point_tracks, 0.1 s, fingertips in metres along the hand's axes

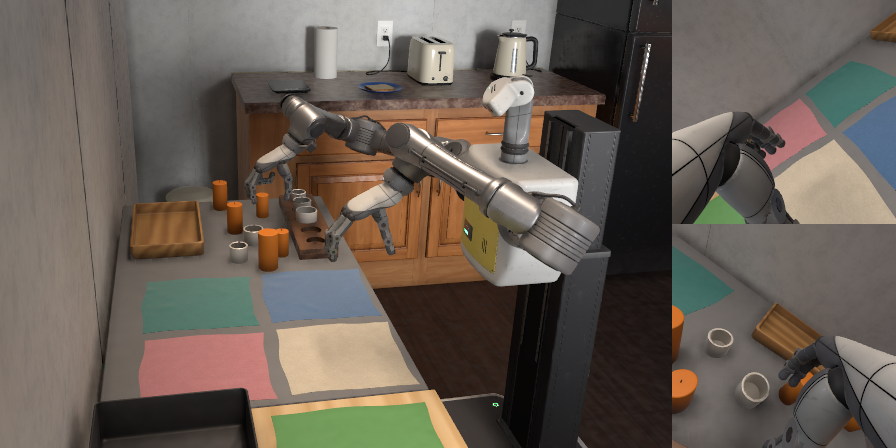R -179 -73 2106, -2 93 38, -99 4 -15, 73, tips 11 6 134, 26 95 136, 7 95 135, -11 44 71. L 50 51 1548, -3 93 38, 98 -6 21, 104, tips 9 10 133, 25 -112 135, 7 -113 135, -11 -113 131. Base. Camera 853, 3 -93 -38
0: (269.1, 154.4, 2.061)
1: (286.4, 195.7, 2.113)
2: (252.7, 196.9, 2.099)
3 thumb: (0.011, 0.006, 0.134)
4 index: (0.026, 0.095, 0.136)
5 middle: (0.007, 0.095, 0.135)
6 ring: (-0.011, 0.044, 0.071)
10: (362.3, 192.4, 1.503)
11: (389.4, 246.5, 1.561)
12: (329.9, 250.4, 1.535)
13 thumb: (0.009, 0.010, 0.133)
14 index: (0.025, -0.112, 0.135)
15 middle: (0.007, -0.113, 0.135)
16 ring: (-0.011, -0.113, 0.131)
base: (0.000, 0.000, 0.000)

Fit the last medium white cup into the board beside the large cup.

0: (257.7, 158.8, 2.041)
1: (275.2, 200.5, 2.094)
2: (240.9, 201.6, 2.079)
5 middle: (0.007, 0.096, 0.136)
6 ring: (-0.011, 0.043, 0.070)
10: (362.2, 192.6, 1.503)
11: (389.3, 246.6, 1.561)
12: (329.8, 250.5, 1.535)
